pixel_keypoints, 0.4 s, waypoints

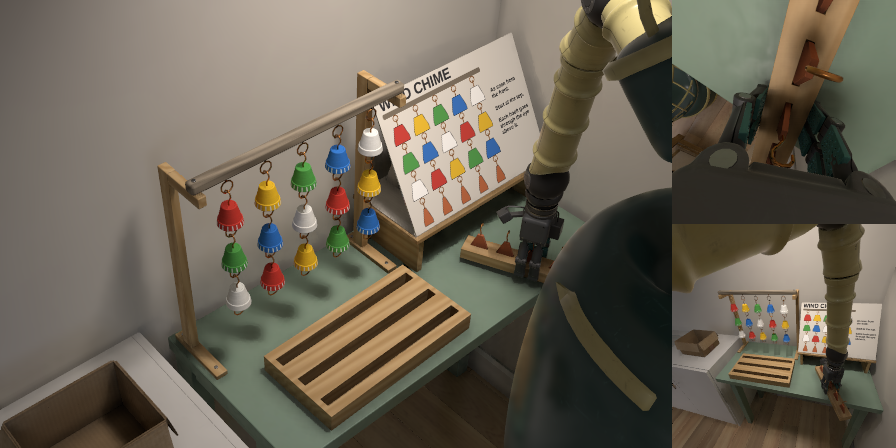R 418 83 1988, 0 76 65, 43 -59 68, 50. Camera 1403, 1 -75 -66

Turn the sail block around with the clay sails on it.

R700493499700568502686542498
